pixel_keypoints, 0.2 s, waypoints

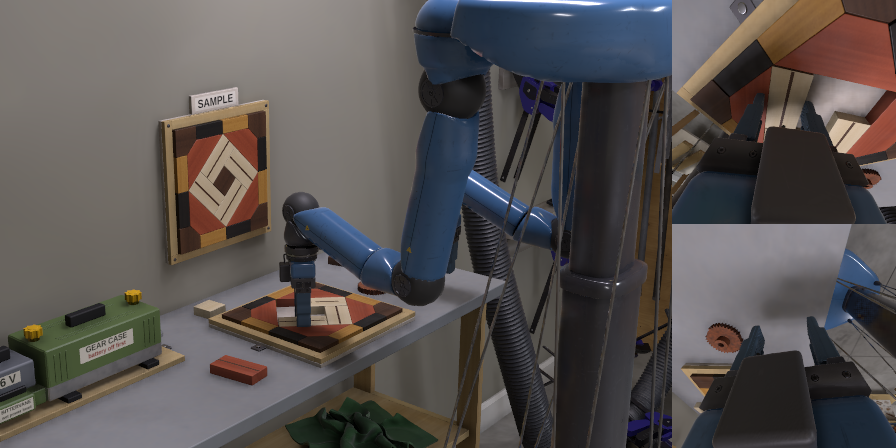R 226 91 2307, -2 95 31, 88 16 -44, 63. L -69 191 2103, 1 98 21, -10 -21 97, 54. Base. Camera 852, 0 -95 -30

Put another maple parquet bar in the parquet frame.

R575472523556542522589551523 L465548500465624498466639501 B500500500
